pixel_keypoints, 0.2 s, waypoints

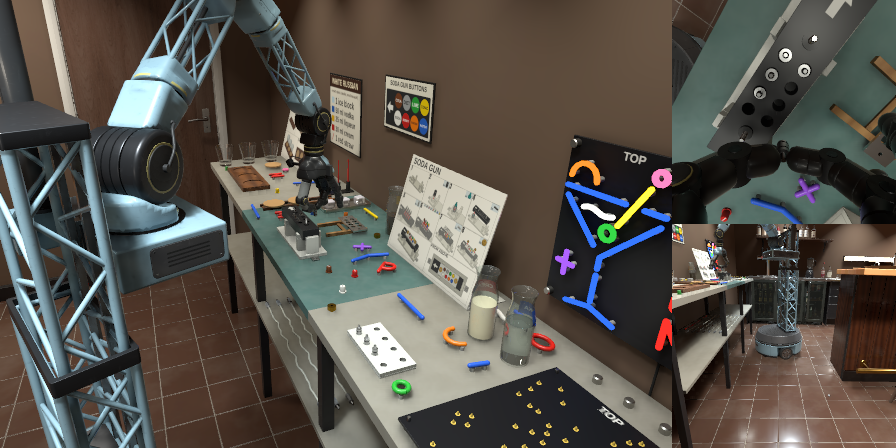R -66 -46 1529, 0 93 38, 57 -31 76, 4, tips 0 -15 158, 30 94 176, 0 12 160, -30 95 176. Base. Camera 1554, 0 -93 -37

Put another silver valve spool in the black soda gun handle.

R467420517467474520470473515t500503498i500500500m500495497r500500500
